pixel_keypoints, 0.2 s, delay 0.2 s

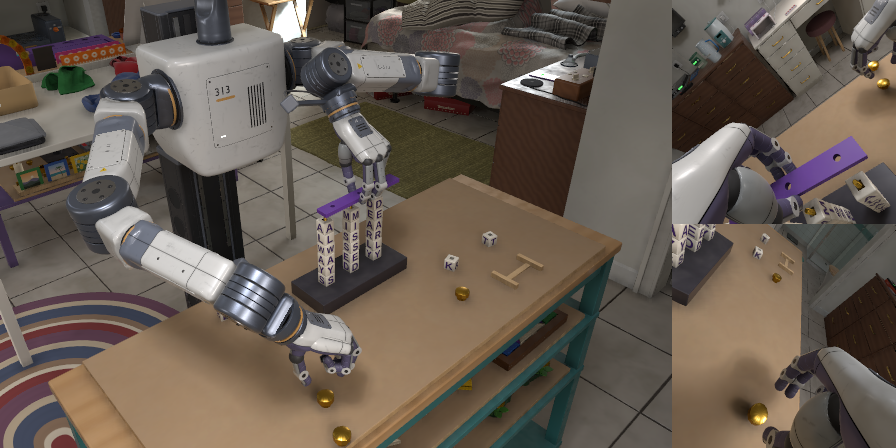R -20 225 912, 1 85 53, 89 -25 38, 40, tips 15 20 124, 24 74 125, 7 74 125, -10 41 66, -21 39 59. L 44 -58 1092, 1 84 54, -67 -39 63, 20, tips 15 -28 124, 24 -62 126, 6 -63 125, -10 -43 56, -22 -41 51. Base. Camera 1564, -1 -85 -53

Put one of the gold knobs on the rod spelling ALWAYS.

R487649521t500500500i500500500m500500500r500500499l500500500 L517363523510450514521457523t504471490i498516494m499512495r500500500l500500500 B500500500
